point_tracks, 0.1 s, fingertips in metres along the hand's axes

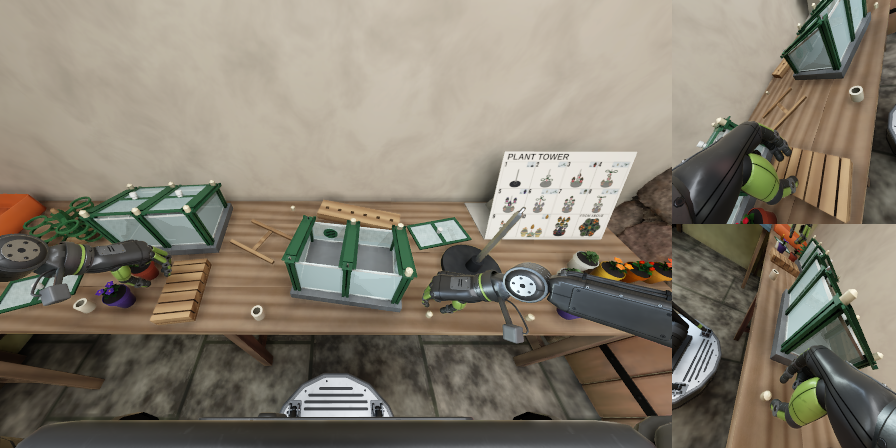R 262 218 592, 0 66 75, -92 -30 26, 14, tips 15 26 124, 15 68 126, 7 44 74, -10 41 66, -21 39 59. L -451 131 558, 0 66 75, -65 57 -50, 29, tips 15 -25 124, 24 -69 126, 6 -69 125, -10 -40 66, -21 -39 60. Base. Head 0 49. Camera 649, 0 -66 -75
0: (452.4, 285.2, 0.502)
1: (441.1, 308.3, 0.588)
2: (427.6, 303.1, 0.596)
3 thumb: (0.015, 0.026, 0.124)
4 index: (0.015, 0.068, 0.126)
5 middle: (0.007, 0.044, 0.074)
6 ring: (-0.010, 0.041, 0.066)
7 little: (-0.021, 0.039, 0.059)
10: (119.5, 247.9, 0.468)
11: (143.7, 282.4, 0.546)
12: (164.3, 269.0, 0.571)
13 thumb: (0.015, -0.025, 0.124)
14 index: (0.024, -0.069, 0.126)
15 middle: (0.006, -0.069, 0.125)
16 ring: (-0.010, -0.040, 0.066)
17 little: (-0.021, -0.039, 0.060)
base: (0.000, 0.000, 0.000)
head: (-0.001, 0.851)

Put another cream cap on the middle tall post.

0: (451.4, 286.6, 0.506)
1: (440.3, 309.3, 0.592)
2: (427.0, 304.2, 0.601)
3 thumb: (0.015, 0.026, 0.125)
4 index: (0.015, 0.067, 0.126)
5 middle: (0.006, 0.044, 0.074)
10: (119.4, 248.0, 0.468)
11: (143.7, 282.4, 0.546)
12: (164.3, 269.0, 0.571)
13 thumb: (0.015, -0.025, 0.125)
16 ring: (-0.010, -0.039, 0.066)
